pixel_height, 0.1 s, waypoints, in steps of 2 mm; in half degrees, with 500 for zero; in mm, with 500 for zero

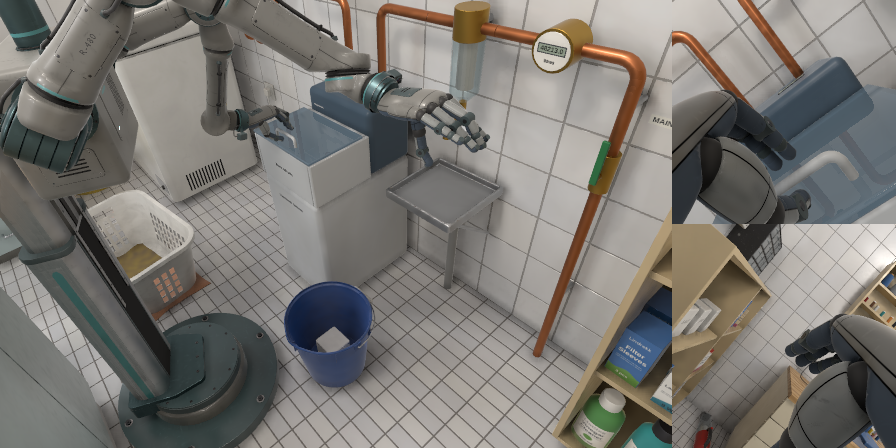R 150 382 599, 45 80 -41, 60 -60 -53, 93, tips 15 -10 122, 21 103 119, 4 105 123, -13 105 119, -28 102 98. L -225 655 1209, 46 84 27, -67 53 -51, 28, tips 15 -26 122, 21 -69 123, 4 -69 122, -12 -70 120, -27 -71 107. Camera 1366, -6 65 75, 100 10 0

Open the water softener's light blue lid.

R452149492 L286133351499501500499i500500500m500500500l500500500
